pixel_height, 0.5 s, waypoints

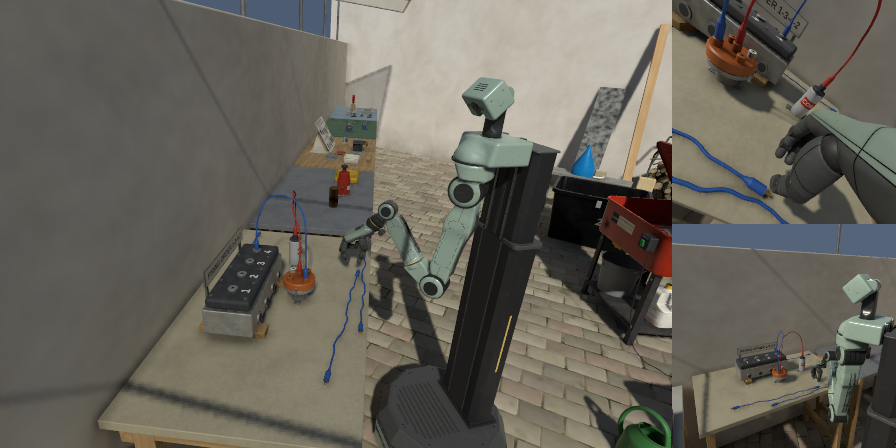R 108 802 1457, 0 100 0, -98 0 20, 27, tips 19 33 149, 31 79 150, 8 79 150, -13 48 79. Base. Camera 870, 2 40 91, 100 -4 0

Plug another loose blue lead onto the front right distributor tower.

R356265045500500500501t500500500i501499501m500500500r500500499 B500500500
